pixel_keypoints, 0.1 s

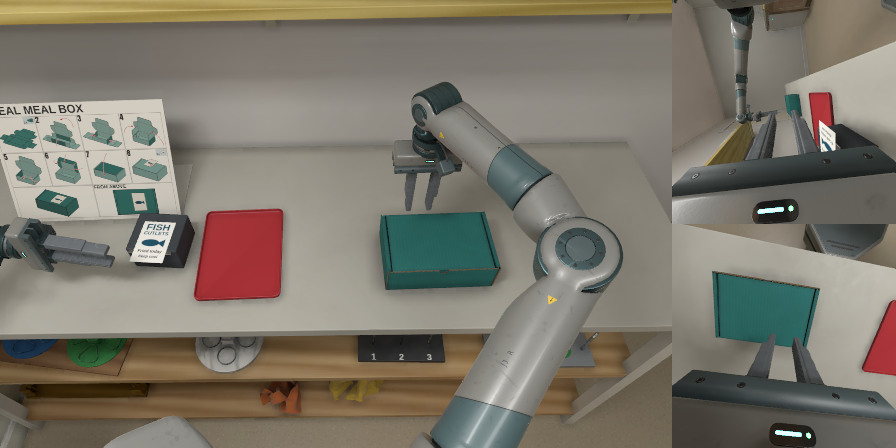R 178 -45 1022, 2 60 80, -100 4 -1, 32. L -474 65 967, 99 15 2, -11 59 80, 30. Base. Camera 972, -1 -61 -80

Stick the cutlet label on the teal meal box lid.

R588409500593467500569468500 L216533537 B500500500
